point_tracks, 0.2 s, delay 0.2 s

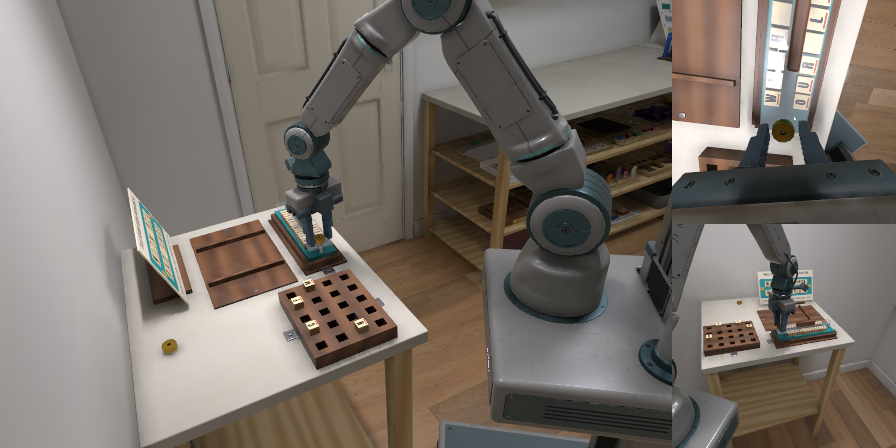R -36 27 1030, 9 86 51, 80 -37 48, 35. Base. Camera 615, -8 -86 -51
0: (312.1, 185.3, 0.969)
1: (307.7, 240.3, 1.017)
2: (328.4, 230.6, 1.043)
base: (0.000, 0.000, 0.000)

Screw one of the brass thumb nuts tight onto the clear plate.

0: (312.0, 185.5, 0.969)
1: (314.6, 237.5, 1.024)
2: (321.6, 233.6, 1.036)
